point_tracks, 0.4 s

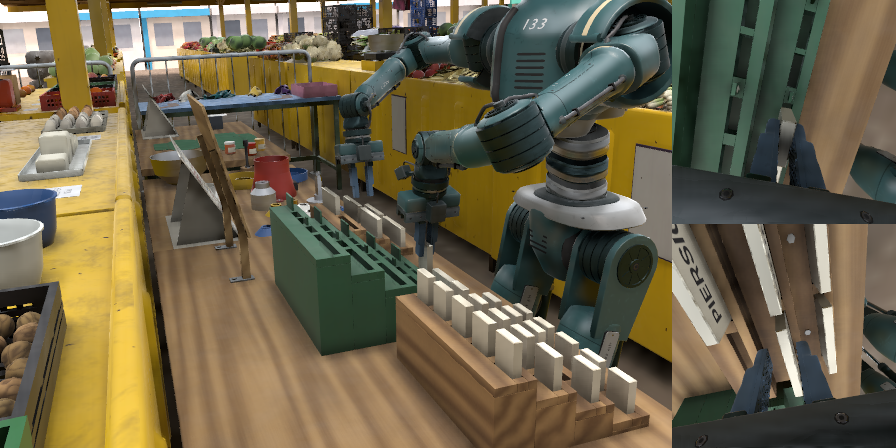R 66 -78 1588, 10 99 11, 95 -13 28, 25. L 174 48 1272, -1 90 44, 95 -13 28, 11. Base. Camera 516, -5 -96 -29
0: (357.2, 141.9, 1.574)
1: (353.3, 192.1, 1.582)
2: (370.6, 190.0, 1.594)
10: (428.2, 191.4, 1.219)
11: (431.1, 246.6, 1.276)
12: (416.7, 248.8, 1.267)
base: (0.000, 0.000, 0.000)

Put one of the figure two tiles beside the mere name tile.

0: (348.8, 143.7, 1.635)
1: (345.1, 192.0, 1.643)
2: (361.8, 189.9, 1.656)
10: (428.6, 194.6, 1.220)
11: (428.9, 250.0, 1.276)
12: (419.6, 251.4, 1.270)
